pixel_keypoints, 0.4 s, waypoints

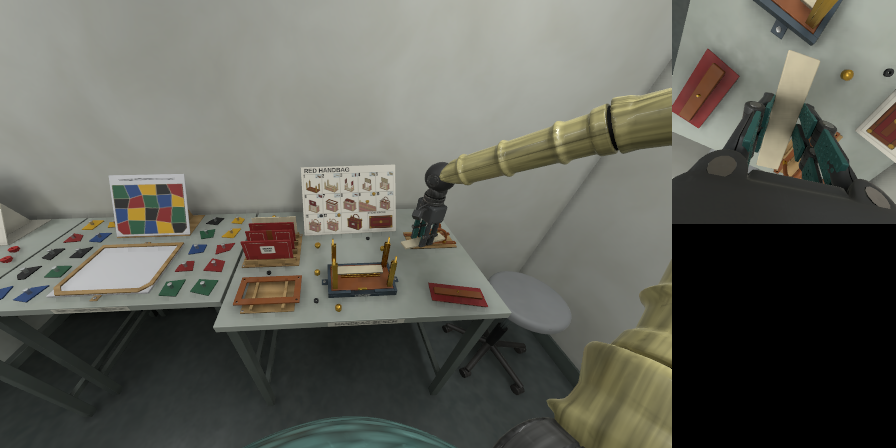R 306 48 796, 0 80 60, -32 -57 76, 35. Base. Camera 648, 0 -80 -59

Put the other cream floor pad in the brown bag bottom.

R588448408580500432577495401 B500500500
